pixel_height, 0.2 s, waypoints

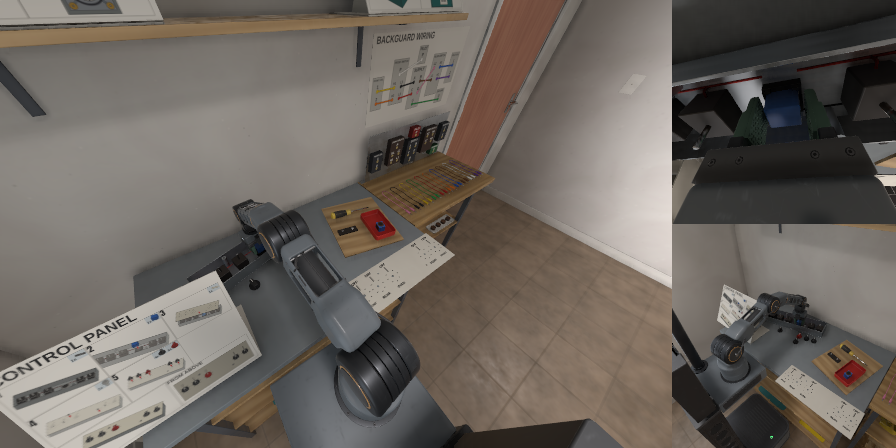R -314 710 584, -1 100 0, 66 0 75, 47. Base. Camera 750, 0 71 71, 100 0 0

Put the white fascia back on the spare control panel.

R257241065 B500500500
